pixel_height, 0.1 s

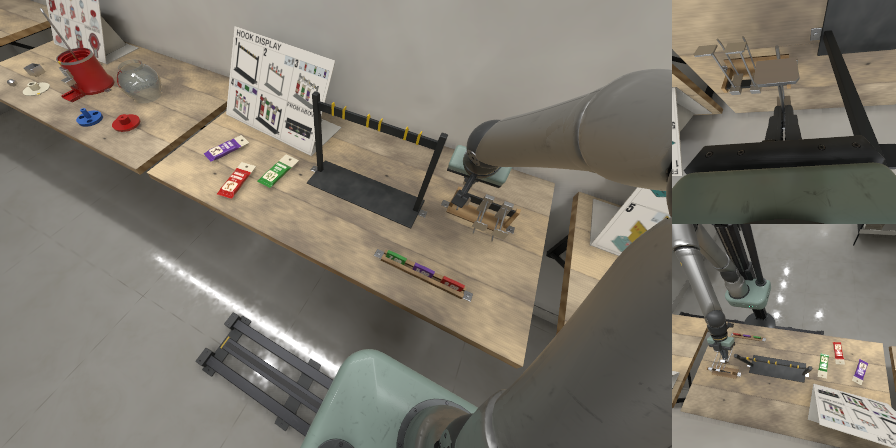R 323 501 476, 29 84 46, -87 3 50, 3. Base. Camera 694, 0 83 56, 100 0 0

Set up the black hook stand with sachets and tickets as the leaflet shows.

R463172225498500498497 B500500500
